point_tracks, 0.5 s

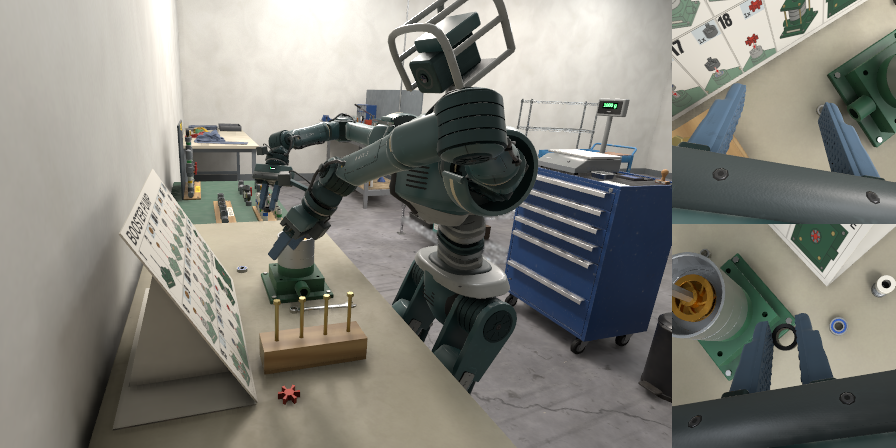R -198 -53 1225, -16 94 -31, -98 -10 19, 20. L -109 51 904, -55 67 49, 46 -25 85, 62. Base. Camera 523, 4 -96 -29
0: (274.6, 167.0, 1.262)
1: (272.7, 205.1, 1.221)
2: (259.5, 203.8, 1.229)
10: (313.7, 208.0, 0.845)
11: (294.1, 241.5, 0.939)
12: (272.3, 252.9, 0.869)
base: (0.000, 0.000, 0.000)

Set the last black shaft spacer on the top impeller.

0: (289.8, 156.2, 1.178)
1: (293.3, 196.5, 1.140)
2: (285.7, 196.4, 1.138)
10: (313.6, 207.9, 0.846)
11: (294.1, 241.5, 0.939)
12: (272.3, 252.9, 0.869)
